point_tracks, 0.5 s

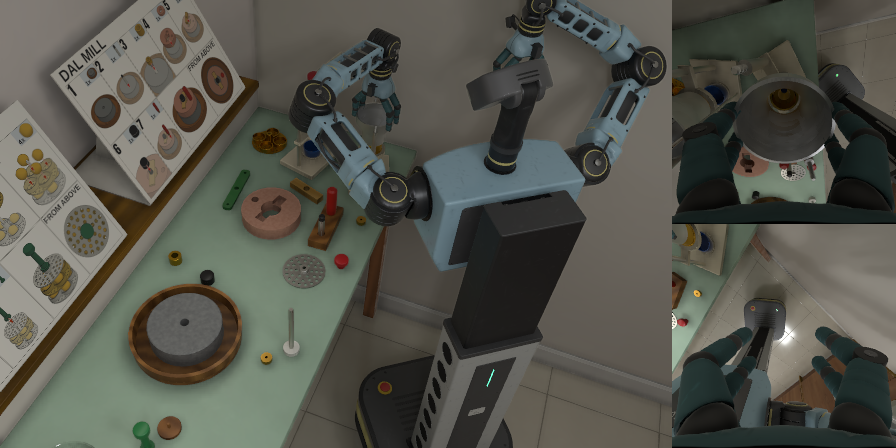R 443 -358 1669, -5 68 74, 93 -23 28, 65, tips 19 -41 131, 19 41 131, -19 40 131, -19 -41 131. L 107 -297 1849, -5 68 73, 84 42 -34, 91, tips 19 54 132, 19 -53 133, -19 -53 133, -19 53 133. Base. Camera 1386, 4 -68 -73
0: (527.4, 35.1, 1.581)
1: (499.9, 80.9, 1.657)
2: (529.5, 75.0, 1.681)
3: (0.019, -0.041, 0.131)
4: (0.019, 0.041, 0.131)
5: (-0.019, 0.040, 0.131)
6: (-0.019, -0.041, 0.131)
10: (378.4, 77.6, 1.761)
11: (391.9, 122.0, 1.830)
12: (357.0, 107.0, 1.868)
13: (0.019, 0.054, 0.132)
14: (0.019, -0.053, 0.133)
15: (-0.019, -0.053, 0.133)
16: (-0.019, 0.053, 0.133)
base: (0.000, 0.000, 0.000)

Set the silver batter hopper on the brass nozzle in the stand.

0: (527.4, 35.1, 1.580)
1: (499.8, 81.0, 1.657)
2: (529.6, 75.0, 1.680)
6: (-0.019, -0.040, 0.131)
10: (377.8, 82.2, 1.772)
11: (388.8, 125.1, 1.843)
12: (358.8, 112.1, 1.876)
13: (0.019, 0.016, 0.131)
14: (0.020, 0.005, 0.122)
15: (-0.018, 0.006, 0.121)
16: (-0.018, -0.005, 0.122)
